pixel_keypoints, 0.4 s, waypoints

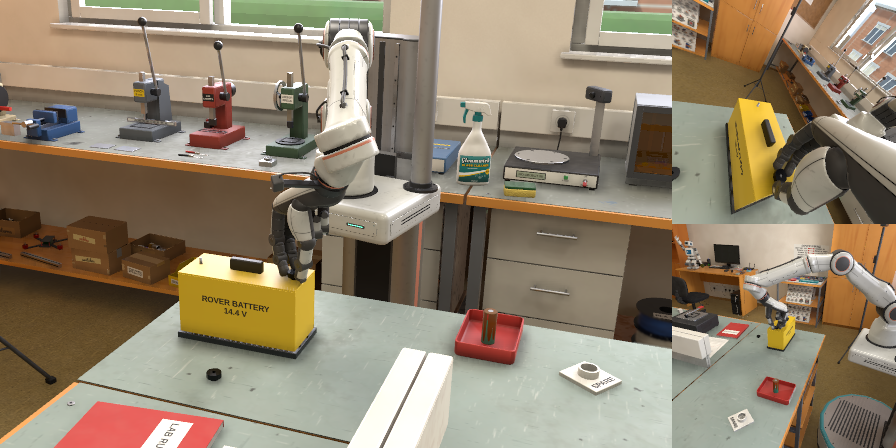R -74 81 1366, -3 94 33, -48 -30 82, 16, tips 19 49 176, 34 86 178, 8 86 178, -14 61 79, -31 60 72. Base. Camera 686, 2 -94 -33

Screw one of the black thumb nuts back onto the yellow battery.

R459471499460568504456562495t508516495i498492497m500490496r500500500l501499501 B500499500
